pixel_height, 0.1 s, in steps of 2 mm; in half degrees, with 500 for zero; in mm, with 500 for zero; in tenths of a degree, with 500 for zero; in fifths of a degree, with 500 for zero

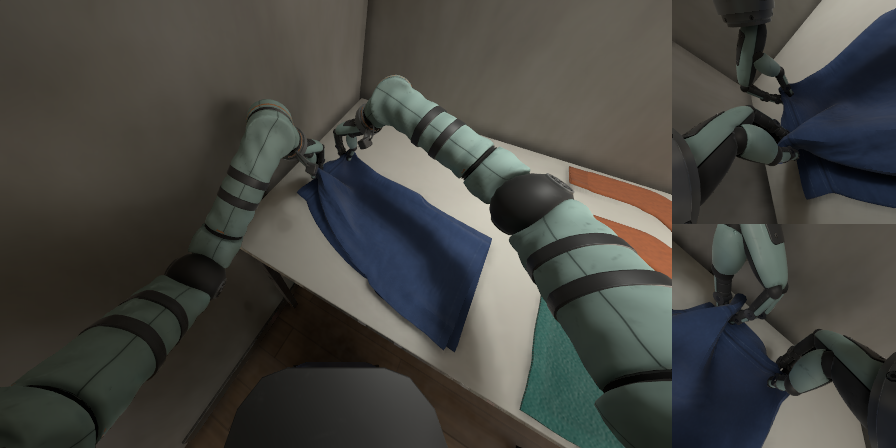R 24 408 478, 0 100 1, -76 -1 65, 4, tips 13 27 105, 18 43 106, 3 43 107. L -53 408 414, 0 100 0, -47 0 -88, 3, tips 13 -31 106, 19 -47 106, 4 -46 106. Base. Head 0 42. Camera 1233, 0 84 54, 100 0 0

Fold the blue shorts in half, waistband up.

R345153415500500500496t504535483i497480489m502486492 L315169417500500500497t503465481i497521489m500511494 B500500500
